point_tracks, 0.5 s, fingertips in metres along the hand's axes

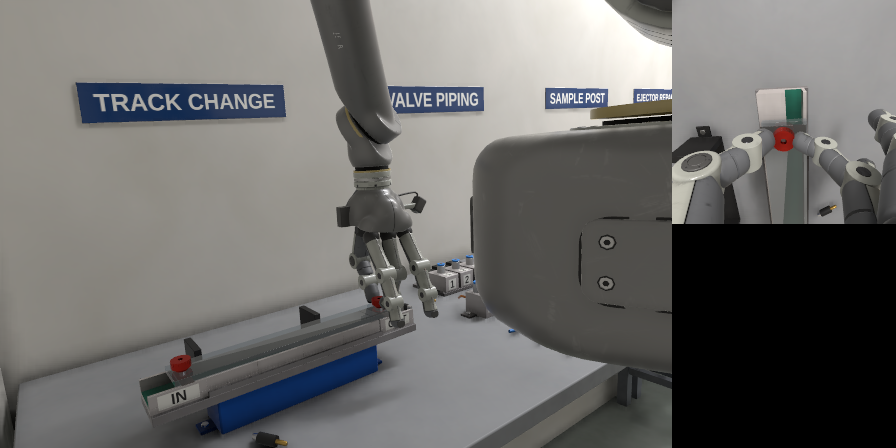R 71 114 752, 7 98 16, 46 11 -88, 18, tips 0 -22 175, 30 95 176, 0 19 177, -30 95 176. Base. Camera 361, -7 -98 -17
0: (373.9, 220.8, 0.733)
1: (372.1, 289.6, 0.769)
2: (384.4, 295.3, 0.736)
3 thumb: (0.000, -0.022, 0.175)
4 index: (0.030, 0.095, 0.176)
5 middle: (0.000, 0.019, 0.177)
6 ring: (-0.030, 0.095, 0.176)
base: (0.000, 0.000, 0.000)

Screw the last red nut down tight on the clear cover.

0: (374.2, 221.0, 0.732)
1: (379.7, 288.5, 0.772)
2: (376.5, 296.7, 0.733)
3 thumb: (0.000, -0.024, 0.175)
5 middle: (0.000, 0.022, 0.177)
6 ring: (-0.030, 0.094, 0.177)
